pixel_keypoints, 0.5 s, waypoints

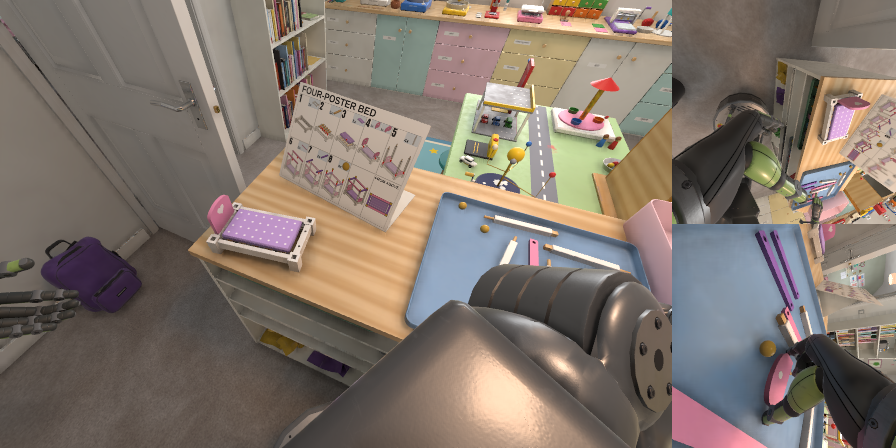R 571 202 623, 20 22 95, -91 -31 26, 67, tips 14 -9 124, 15 101 125, 6 43 74, -10 40 66, -21 39 59. L -430 89 414, 90 -18 39, 22 -59 -78, 96, tips 15 12 123, 21 -106 124, 4 -106 125, -13 -107 122, -28 -104 102. Base. Head -37 49. Camera 620, 0 -65 -76

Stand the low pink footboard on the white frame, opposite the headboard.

R794641502767640507734624497t501513502i501493502m500500498r500500498l500500498 L117625499188560500234609500 B500500500
